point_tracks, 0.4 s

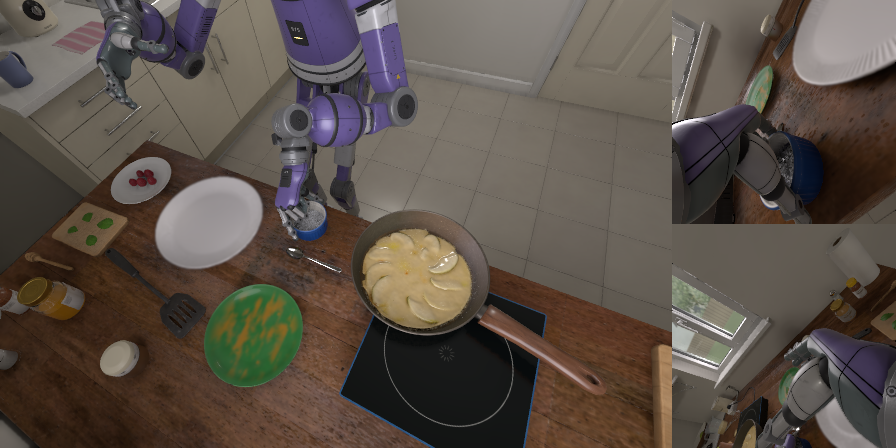R -364 -286 587, 81 52 -27, -56 81 -14, 96, tips 15 -12 123, 21 106 124, 4 106 125, -13 107 122. L -70 -13 746, 44 64 63, 50 -76 42, 70, tips 14 12 123, 14 -102 125, 6 -45 63, -10 -42 56. Camera 1508, -9 -53 -85
0: (101.9, 47.1, 0.619)
1: (160.8, 47.7, 0.595)
2: (120.6, 93.8, 0.579)
3: (0.015, -0.012, 0.123)
4: (0.021, 0.106, 0.124)
5: (0.004, 0.106, 0.125)
6: (-0.013, 0.107, 0.122)
10: (277.6, 181.2, 0.671)
11: (315.7, 203.8, 0.765)
12: (295.4, 232.3, 0.727)
13: (0.014, 0.012, 0.123)
14: (0.014, -0.102, 0.125)
15: (0.006, -0.045, 0.063)
16: (-0.010, -0.042, 0.056)

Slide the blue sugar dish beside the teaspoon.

0: (101.8, 47.3, 0.619)
1: (160.7, 47.8, 0.595)
2: (120.5, 94.0, 0.579)
10: (277.4, 181.3, 0.670)
11: (315.6, 203.8, 0.765)
12: (295.3, 232.4, 0.726)
13: (0.015, 0.012, 0.123)
